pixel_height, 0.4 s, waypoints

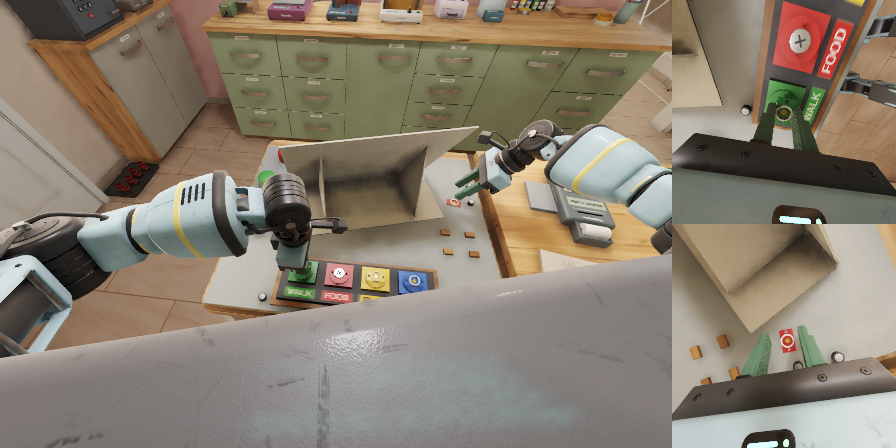R 349 521 498, -48 87 14, 28 0 96, 38. L -76 512 262, 1 100 1, -11 1 -99, 23. Base. Head -9 54. Camera 598, 0 81 59, 100 0 0

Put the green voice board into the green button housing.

R459188077500500500500 L301263082500500500490 B500500500
